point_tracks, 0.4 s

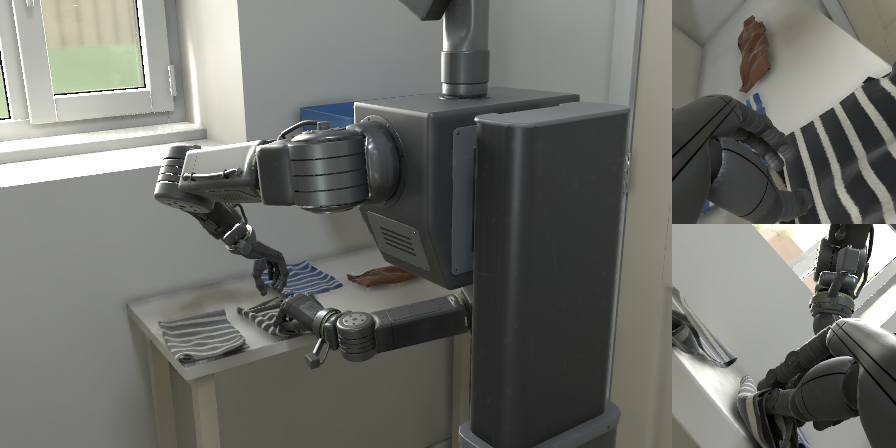R -105 195 1415, -46 41 79, -55 -83 12, 0, tips 15 35 106, 24 43 106, 4 41 107, -11 38 102, -23 40 92. L -136 136 1517, 5 95 29, -80 22 -57, 25, tips 13 -22 104, 18 -59 105, 3 -59 105, -11 -60 102, -23 -61 92. Base. Camera 1420, -3 -96 -29
0: (307.8, 302.6, 1.320)
1: (284.4, 326.8, 1.414)
2: (278.9, 318.1, 1.416)
3: (0.015, 0.035, 0.106)
4: (0.024, 0.043, 0.106)
5: (0.004, 0.041, 0.107)
6: (-0.011, 0.038, 0.102)
7: (-0.023, 0.040, 0.092)
10: (265.6, 233.3, 1.481)
11: (261.0, 290.4, 1.504)
12: (279.0, 284.7, 1.529)
13: (0.013, -0.022, 0.104)
14: (0.018, -0.059, 0.105)
15: (0.003, -0.059, 0.105)
16: (-0.011, -0.060, 0.102)
17: (-0.023, -0.061, 0.092)
base: (0.000, 0.000, 0.000)

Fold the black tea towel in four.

0: (307.9, 302.7, 1.320)
1: (284.4, 326.8, 1.414)
2: (278.9, 318.1, 1.416)
3: (0.015, 0.061, 0.095)
4: (0.017, 0.030, 0.100)
5: (0.004, 0.032, 0.102)
6: (-0.010, 0.038, 0.102)
7: (-0.023, 0.041, 0.092)
10: (277.2, 242.0, 1.496)
11: (270.9, 298.4, 1.518)
12: (289.3, 293.3, 1.543)
13: (0.013, -0.020, 0.104)
14: (0.018, -0.058, 0.106)
17: (-0.023, -0.060, 0.092)
